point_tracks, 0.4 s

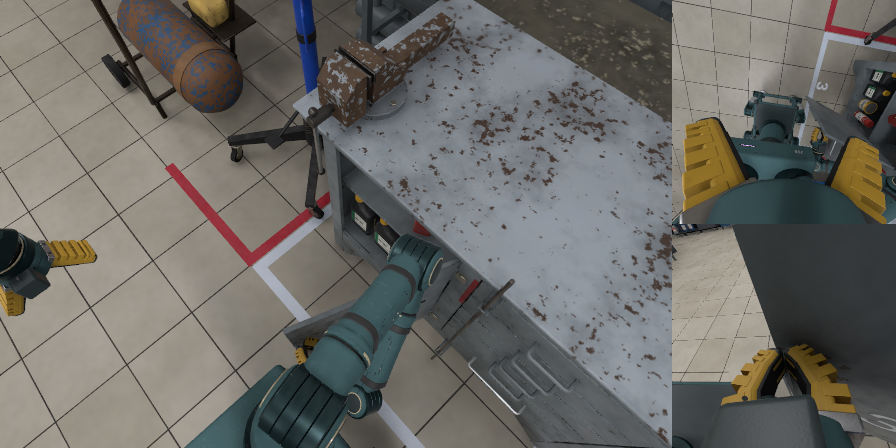R -75 311 1075, -69 -40 60, 66 -69 29, 2. L -448 90 690, 5 43 90, 75 -62 25, 87. Camera 1772, -5 -43 -90
0: (338.1, 377.6, 1.003)
1: (301.8, 351.1, 1.072)
2: (307.8, 344.3, 1.078)
10: (-1.5, 251.9, 0.582)
11: (84.7, 258.1, 0.704)
12: (23.8, 301.6, 0.676)

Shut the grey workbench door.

0: (337.2, 374.8, 1.005)
1: (300.6, 349.0, 1.074)
2: (307.5, 341.3, 1.081)
10: (-1.4, 252.0, 0.582)
11: (84.7, 258.2, 0.704)
12: (23.8, 301.7, 0.676)
